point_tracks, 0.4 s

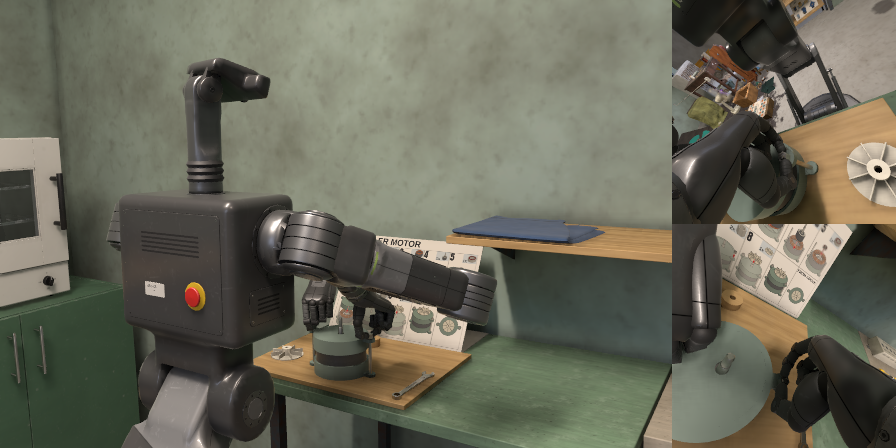R 83 268 1512, 2 99 16, 76 -12 64, 2, tips 19 34 107, 21 57 109, 7 45 63, -10 43 56, -22 42 51. L -53 259 1595, 3 99 14, 29 -14 95, 3, tips 18 -34 107, 18 -57 108, 6 -45 63, -10 -42 56, -22 -41 51. Base. Camera 595, -2 -99 -15
0: (370.2, 288.4, 1.493)
1: (367.3, 339.8, 1.505)
2: (374.1, 337.5, 1.519)
3: (0.019, 0.034, 0.107)
4: (0.021, 0.057, 0.109)
5: (0.007, 0.045, 0.063)
6: (-0.010, 0.043, 0.056)
7: (-0.022, 0.042, 0.051)
10: (311.8, 281.1, 1.578)
11: (314.9, 327.7, 1.606)
12: (311.9, 330.5, 1.584)
13: (0.018, -0.034, 0.107)
14: (0.018, -0.057, 0.108)
15: (0.006, -0.045, 0.063)
16: (-0.010, -0.042, 0.056)
17: (-0.022, -0.041, 0.051)
base: (0.000, 0.000, 0.000)

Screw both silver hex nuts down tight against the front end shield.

0: (369.8, 288.0, 1.495)
1: (367.4, 339.6, 1.505)
2: (374.0, 337.1, 1.521)
3: (0.019, 0.032, 0.107)
7: (-0.021, 0.041, 0.051)
10: (312.1, 281.1, 1.577)
11: (314.8, 327.6, 1.606)
12: (312.4, 330.6, 1.583)
13: (0.018, -0.032, 0.107)
14: (0.019, -0.058, 0.108)
17: (-0.021, -0.041, 0.051)
